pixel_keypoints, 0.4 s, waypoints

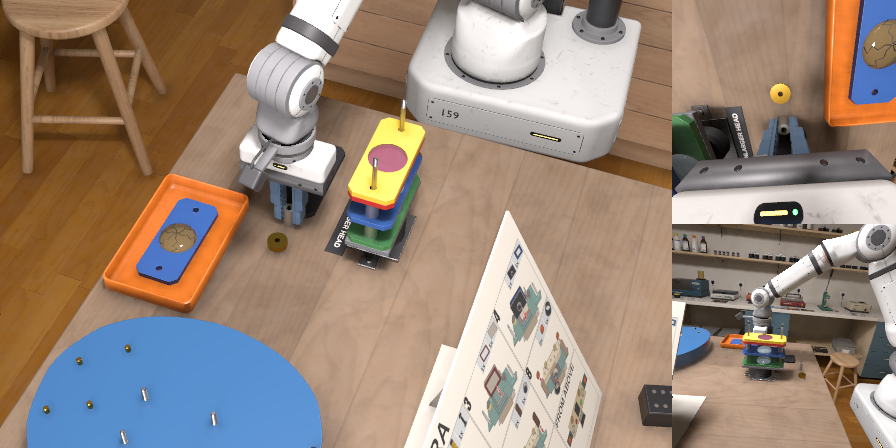R -60 -17 1304, -1 65 76, -93 -28 22, 15. Camera 1011, 2 -64 -76

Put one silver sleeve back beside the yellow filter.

R483259386490380396475374394
